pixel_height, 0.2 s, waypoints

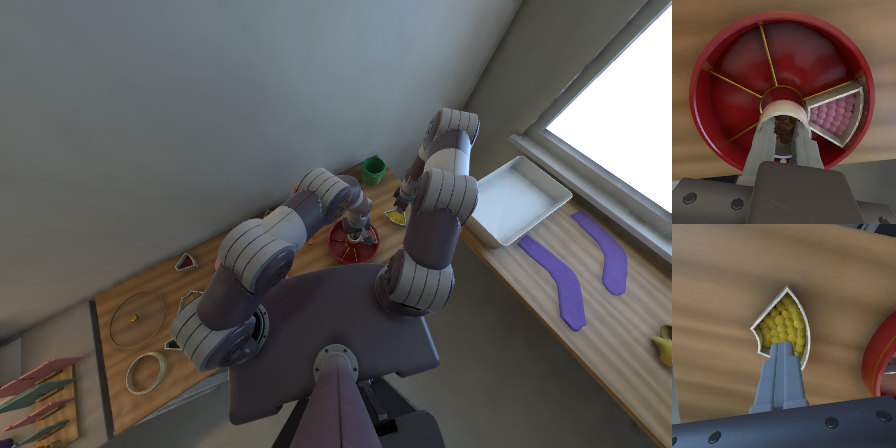R 268 822 471, 0 100 0, -60 0 -80, 0. L 72 819 356, 0 100 -1, 97 0 23, 20. Base. Camera 908, 0 90 44, 100 0 0

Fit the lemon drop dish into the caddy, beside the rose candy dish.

R399209083500500500500 L353234085500500500505
